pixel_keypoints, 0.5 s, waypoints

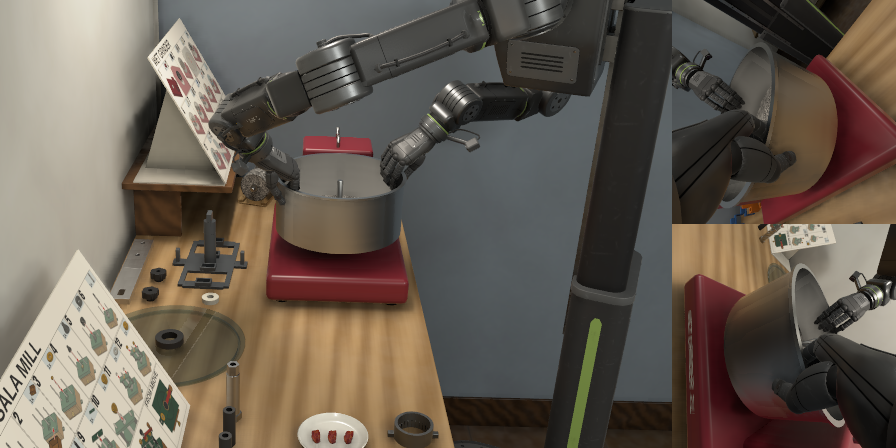R 125 -85 1725, -30 73 62, -77 20 -61, 0, tips 17 44 100, 16 53 107, 4 51 107, -10 50 103, -24 50 92. L -110 -47 1606, -16 72 67, -97 0 -23, 0, tips 19 -48 100, 18 -56 108, 2 -52 108, -10 -51 102, -24 -49 92. Base. Camera 795, 5 -91 -40

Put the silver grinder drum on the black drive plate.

R580358513560426510554430509t501520487i500474489m500486493r501493497l501496499 L456389486439465484450464486t498480486i498528489m503518492r500503499l501503500 B500500500
